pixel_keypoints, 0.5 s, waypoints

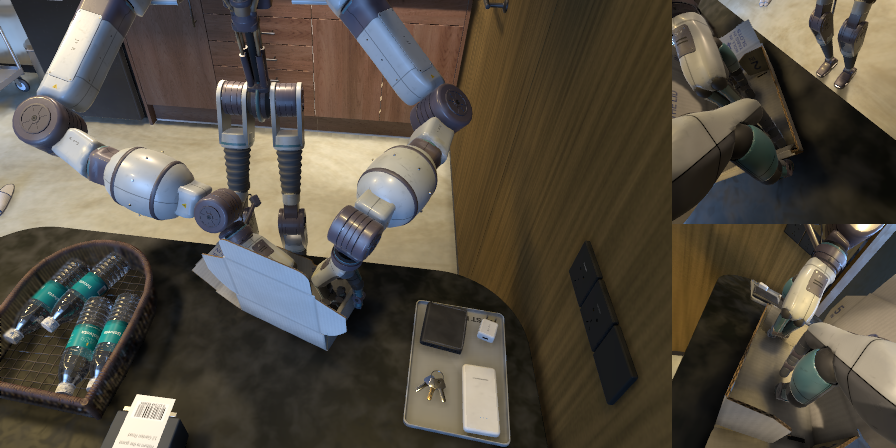R -121 165 1097, 14 78 61, 78 29 -55, 3, tips 21 41 153, 24 75 155, 9 54 92. L 33 179 1069, 40 74 54, 86 -10 -50, 10, tips 22 -41 153, 23 -87 154, 9 -55 92. Base. Camera 910, 0 -72 -70

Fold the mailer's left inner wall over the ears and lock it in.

R436552509442603513454612504t499482503i500500500m500500500 L492562500517616502509617498t503467487i505532490m500499494 B500500500
